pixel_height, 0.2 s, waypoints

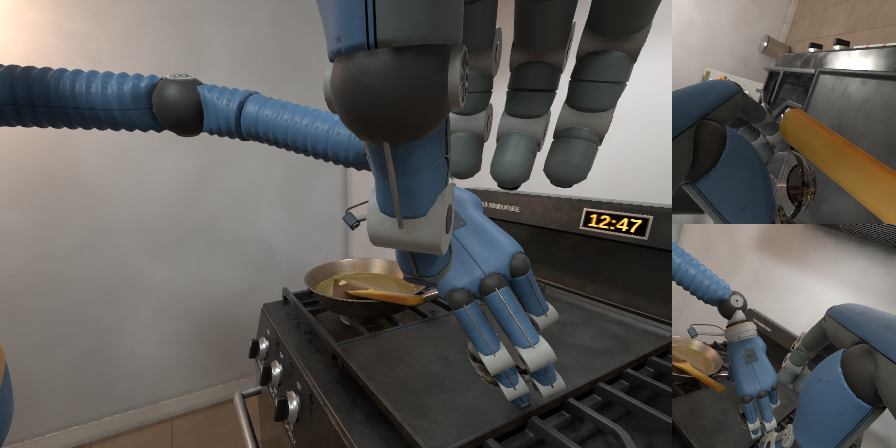R 67 19 194, 13 89 44, 55 -44 71, 70, tips 27 27 198, 37 123 200, 7 123 200, -22 124 194. L 211 258 411, 49 87 0, 0 0 100, 100, tips 27 -12 198, 42 -138 200, 11 -138 199, -18 -65 106. Camera 325, 0 20 98, 100 2 0

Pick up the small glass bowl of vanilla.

R457186306500500500489t500505500i500496500m500495500r500494500 L501351067500500500475t500488500i500513500m500512500r501500500
